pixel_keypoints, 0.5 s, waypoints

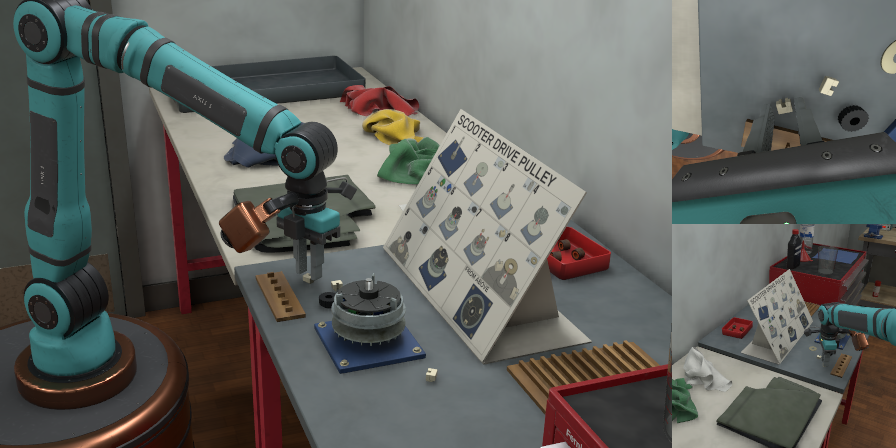R -48 80 1642, 0 91 42, 74 28 -61, 27. Base. Camera 786, -1 -91 -42

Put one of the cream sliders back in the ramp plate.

R471480502468569497476574506 B500500500
